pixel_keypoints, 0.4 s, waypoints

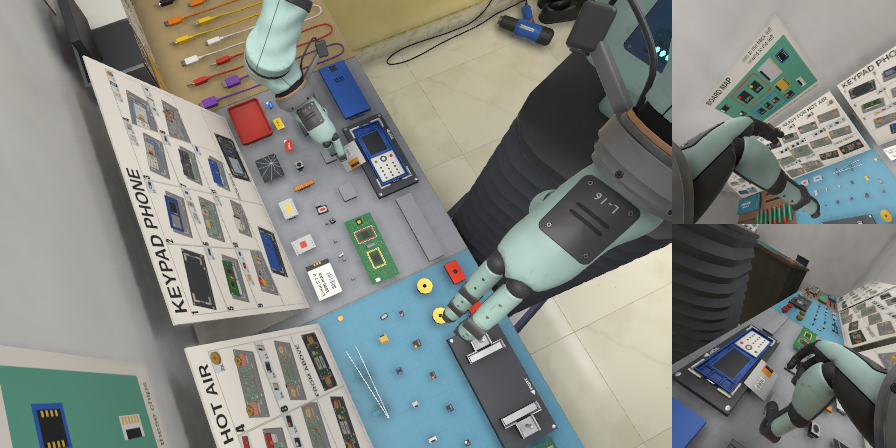R 0 -152 853, 30 20 93, 41 86 -31, 33, tips 13 8 92, 13 71 93, 5 37 62. L 123 35 343, 1 34 94, 71 -66 23, 81, tips 13 10 103, 18 -89 104, 3 -90 105. Base. Camera 799, -1 -34 -94

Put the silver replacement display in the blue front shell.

R472381549504384529515413531t500500500i499500500m500500500 L740483500 B500500500
